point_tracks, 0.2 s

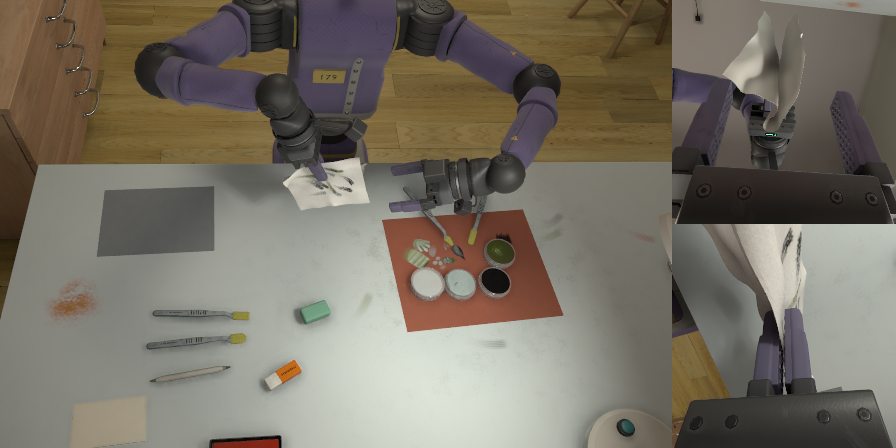R -25 -88 990, 34 55 76, -9 83 -56, 2. L 106 -61 1006, -94 11 33, -10 83 -55, 68. Camera 958, 9 -55 -83
0: (292.2, 122.3, 0.899)
1: (320.8, 165.9, 0.996)
2: (319.4, 175.9, 0.984)
10: (467.6, 177.7, 0.967)
11: (395.9, 208.1, 0.982)
12: (397.8, 167.5, 1.030)

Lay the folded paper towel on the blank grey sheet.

0: (292.2, 122.2, 0.898)
1: (320.7, 166.3, 0.996)
2: (319.4, 175.4, 0.984)
10: (464.9, 165.9, 0.948)
11: (391.9, 197.1, 0.963)
12: (394.0, 156.2, 1.012)
